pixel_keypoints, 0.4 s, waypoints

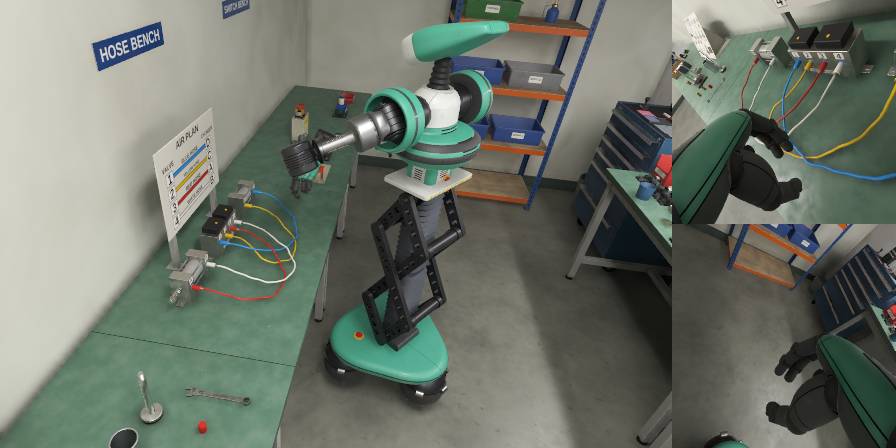R 266 -326 1992, -6 83 55, 70 -36 62, 32, tips 15 23 125, 24 70 125, 6 70 125, -10 40 66, -21 39 60. L -128 -117 1637, -6 83 56, 63 -41 66, 32, tips 15 -23 125, 24 -70 125, 6 -70 125, -10 -40 66, -21 -39 59. Base. Camera 992, 6 -83 -56

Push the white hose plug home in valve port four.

R560356500t500499500i500500500m500500500r500500500l500500500 L469408502472447500465453504t500500500i500500500m500500500r500500500l500500499 B500500500
